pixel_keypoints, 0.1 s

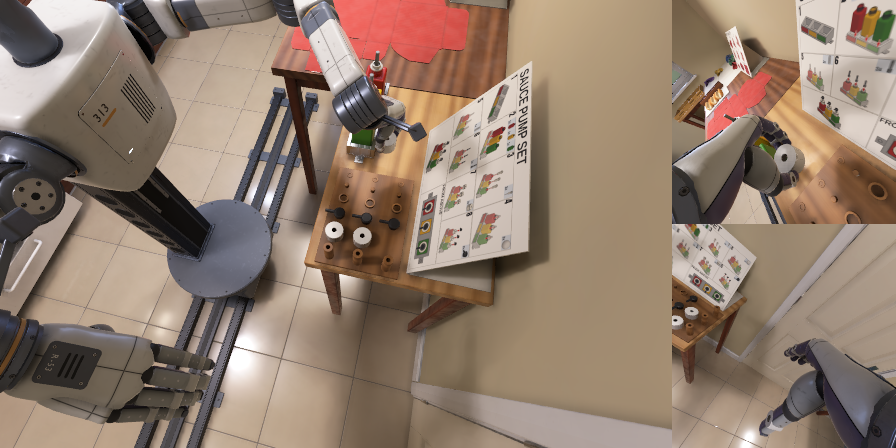R -215 162 409, 3 40 92, 97 20 -12, 96, tips 15 -12 123, 21 106 124, 4 106 125, -13 107 122, -28 104 102. L 116 -193 765, 5 40 91, -52 79 -32, 36, tips 15 -20 124, 24 -71 125, 6 -72 125, -10 -41 57, -22 -42 51. Base. Camera 1626, -3 -40 -92

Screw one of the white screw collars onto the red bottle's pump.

R255691500281680499367715500t500500500 L554270500546344502551324498t502483496i499509498m500508498r500499499l500500499 B500500500
